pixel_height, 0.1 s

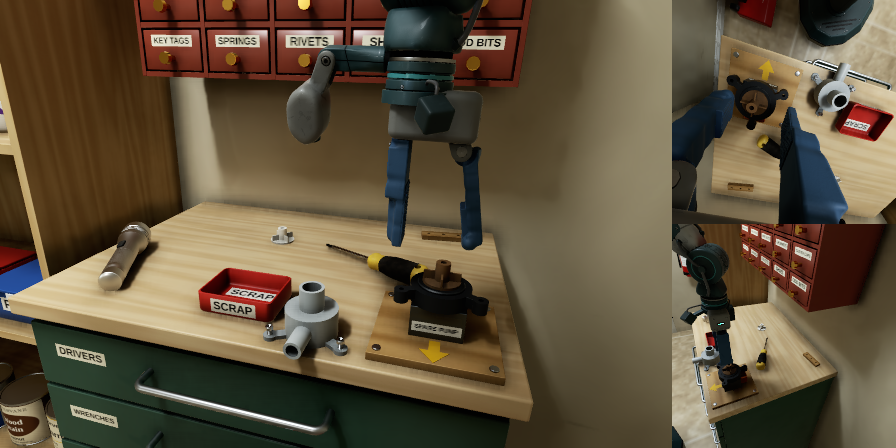R 78 158 420, -2 100 0, -96 -2 27, 60. Camera 284, 1 34 94, 100 -3 0

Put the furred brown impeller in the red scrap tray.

R423231127500500499500
